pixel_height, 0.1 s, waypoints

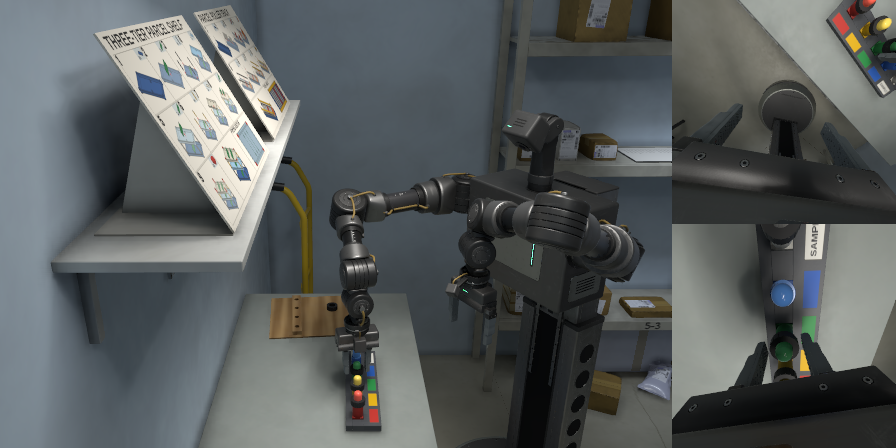R 49 981 1382, 0 100 0, 98 0 19, 47. L 316 774 1249, 0 100 0, -50 0 87, 110. Base. Camera 1060, 0 37 93, 100 1 0

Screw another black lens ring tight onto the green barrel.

R356366079500415500500 L469326286 B500500499
